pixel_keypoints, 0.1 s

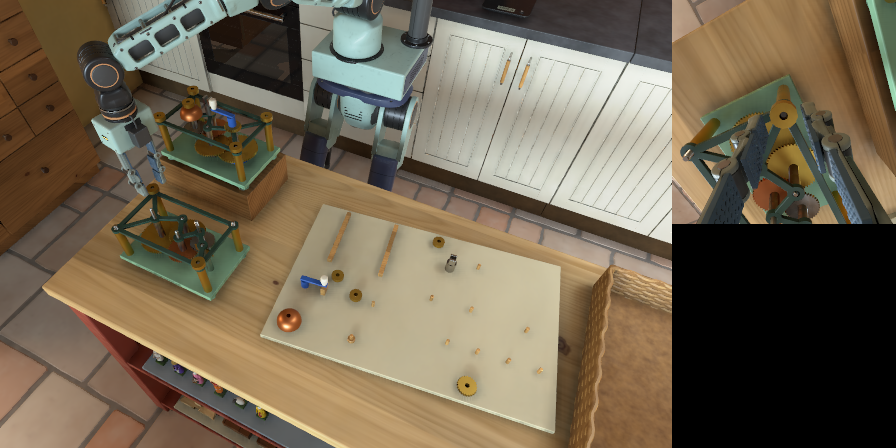R -413 -97 1018, -1 64 77, 60 -61 51, 37. Base. Camera 1703, 1 -63 -77

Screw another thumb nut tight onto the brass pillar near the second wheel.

R303361475311441473331415480
